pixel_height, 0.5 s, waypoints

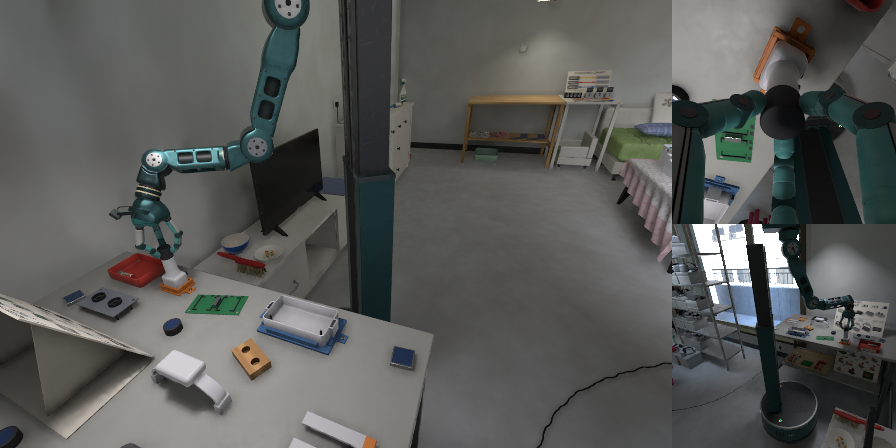R -519 461 769, 1 100 2, 44 -2 90, 31, tips 0 -25 152, 20 11 152, -21 12 152. Base. Camera 601, -3 47 88, 100 6 0

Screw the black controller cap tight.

R163248138501463500509t500496500i503502500m497502500
